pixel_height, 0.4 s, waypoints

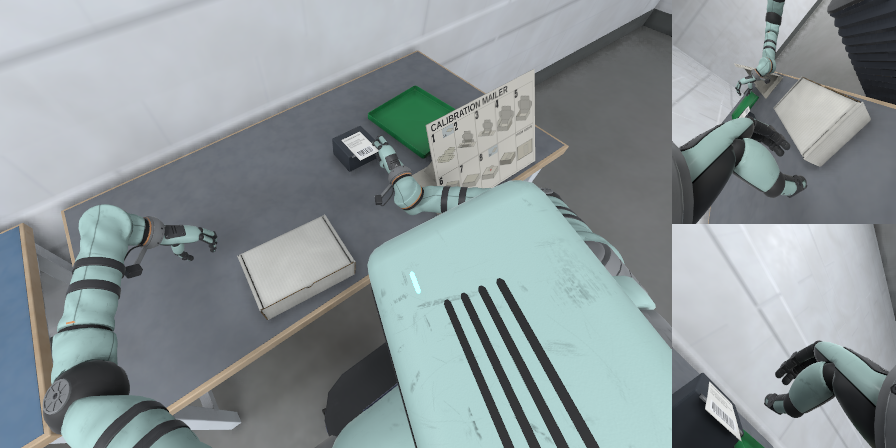R 89 685 698, -25 49 83, -23 -87 44, 24, tips 13 21 104, 18 57 106, 3 58 105. L -350 648 347, 0 100 0, -87 0 -49, 39, tips 13 -14 104, 18 -65 105, 4 -65 105. Base. Camera 842, -4 84 54, 100 5 0

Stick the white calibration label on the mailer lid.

R376149156500500500499t500500501i500500500m500500500 L200251192500500500499t500500500i500501500m500500500 B467437542
